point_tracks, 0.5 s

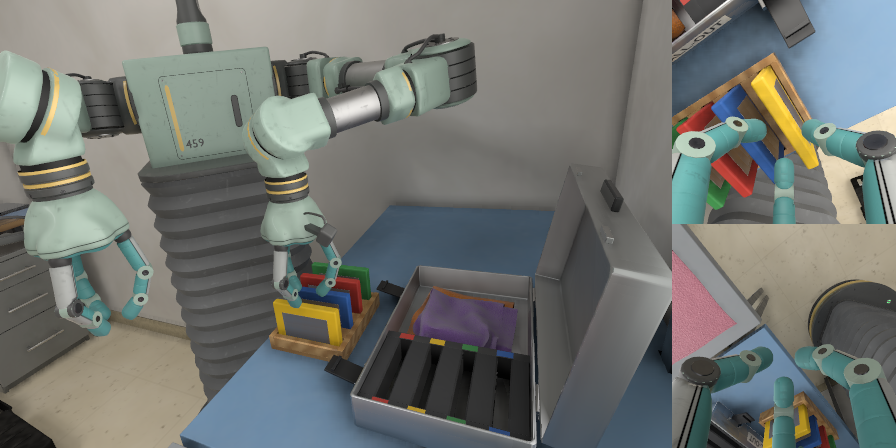R -266 106 450, 11 93 36, 0 -36 93, 22, tips 0 -19 146, 16 10 147, -17 9 147. L -49 101 588, 11 93 35, -42 36 -83, 35, tips 0 26 147, 22 -13 147, -22 -12 146. Base. Camera 1204, -11 -93 -35
0: (72.4, 217.7, 0.407)
1: (98.6, 323.7, 0.430)
2: (118.4, 302.8, 0.470)
3: (0.000, -0.019, 0.146)
4: (0.016, 0.010, 0.147)
5: (-0.017, 0.009, 0.147)
10: (291.1, 215.3, 0.546)
11: (294.0, 297.9, 0.565)
12: (311.4, 279.9, 0.611)
13: (0.000, 0.026, 0.147)
14: (0.022, -0.013, 0.147)
15: (-0.022, -0.012, 0.146)
base: (0.000, 0.000, 0.000)

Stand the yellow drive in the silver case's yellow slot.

0: (72.5, 217.9, 0.407)
1: (98.6, 324.0, 0.430)
2: (118.3, 303.1, 0.469)
3: (0.000, -0.020, 0.147)
4: (0.017, 0.010, 0.147)
5: (-0.017, 0.010, 0.147)
10: (294.6, 235.7, 0.557)
11: (297.3, 316.0, 0.576)
12: (314.1, 297.0, 0.621)
13: (0.000, 0.025, 0.147)
14: (0.022, -0.013, 0.146)
